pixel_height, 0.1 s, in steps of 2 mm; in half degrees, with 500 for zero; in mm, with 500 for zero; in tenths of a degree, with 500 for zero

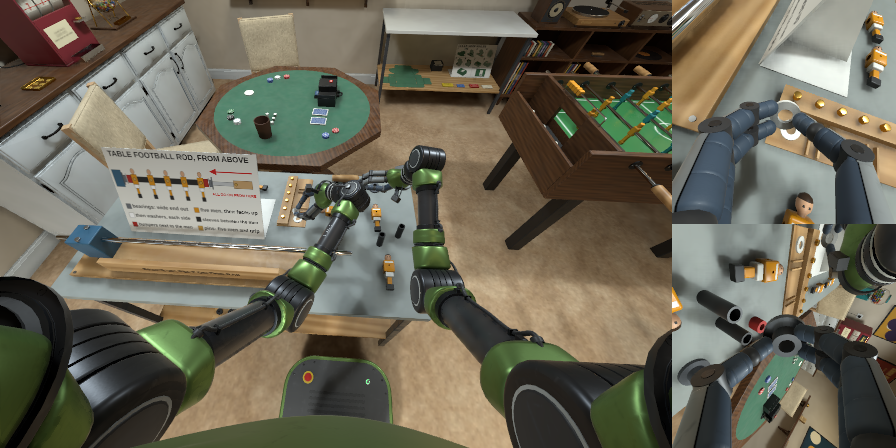R 113 617 590, -80 53 28, -59 -79 -16, 21, tips 0 -19 145, 12 18 146, -12 21 147. L -124 673 520, -76 65 -6, -17 -10 98, 15, tips 0 17 145, 12 -14 147, -12 -15 147. Base. Camera 1542, 0 82 57, 100 0 0

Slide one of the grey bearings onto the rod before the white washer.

R368184464501500501485t500508497i500494498m500492498 L300210436501500501485t500491497i500508497m500507497 B468465500
